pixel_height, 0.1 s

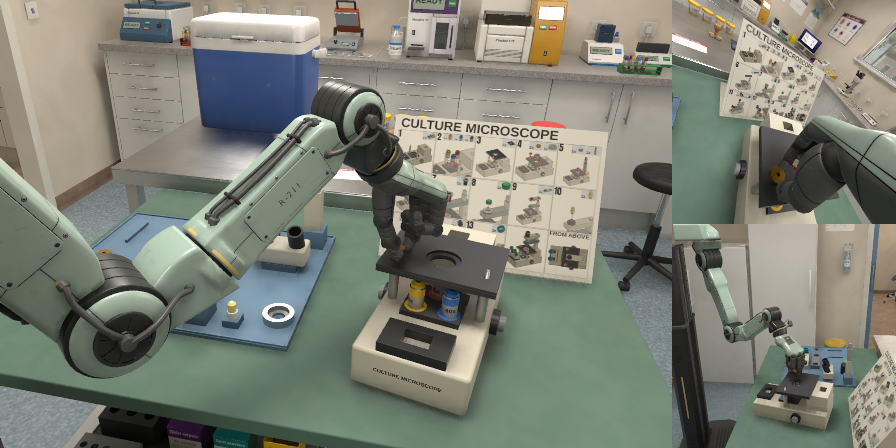R 110 394 709, 2 100 1, 81 -2 59, 4, tips 11 40 147, 21 73 150, 8 54 84, -14 50 75. Camera 561, 1 45 89, 100 -3 0

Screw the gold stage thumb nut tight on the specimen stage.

R397243169500500500512t508491501i500507500m500500500r500500499
